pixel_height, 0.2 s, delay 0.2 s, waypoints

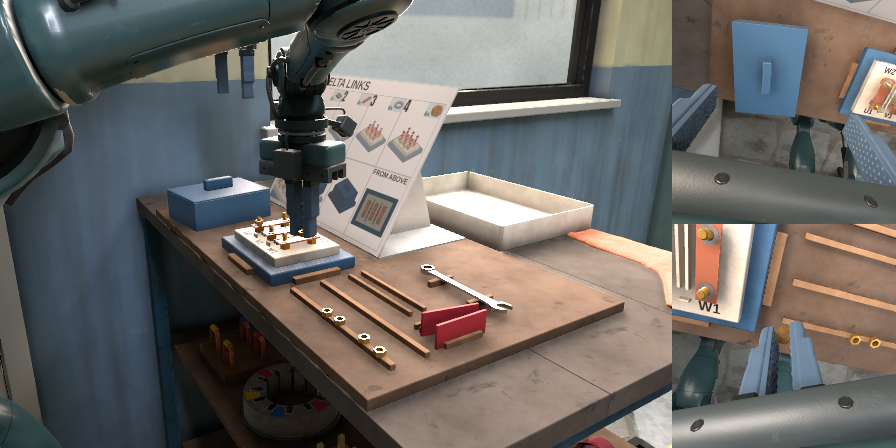R -45 248 750, 0 100 -1, 86 -1 -51, 12. L -190 90 1097, 0 100 0, 53 0 -85, 110. Base. Camera 355, 0 31 95, 100 0 0

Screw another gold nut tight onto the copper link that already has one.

R293209108501464500497 L234088266 B500500500
